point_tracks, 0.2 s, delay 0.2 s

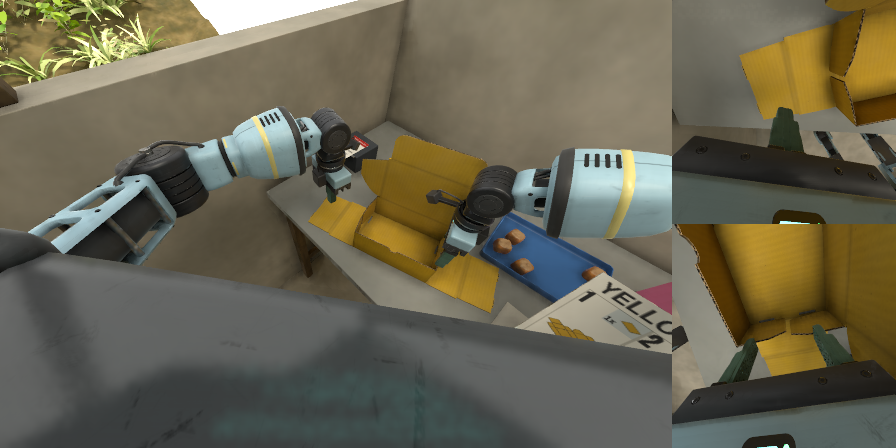R 275 62 564, 0 57 82, 49 -72 49, 78. L -12 -75 638, 0 57 82, 54 69 -48, 0. Base. Camera 588, 0 -56 -83
0: (467.4, 220.1, 0.465)
1: (439.4, 263.3, 0.539)
2: (449.1, 233.3, 0.588)
10: (329.8, 163.5, 0.540)
11: (332.7, 198.9, 0.634)
12: (328.9, 194.4, 0.643)
base: (0.000, 0.000, 0.000)

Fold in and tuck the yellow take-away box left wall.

0: (465.6, 221.8, 0.472)
1: (437.9, 264.3, 0.546)
2: (447.8, 234.7, 0.594)
10: (311.8, 168.4, 0.614)
11: (317.7, 198.5, 0.710)
12: (312.7, 195.8, 0.717)
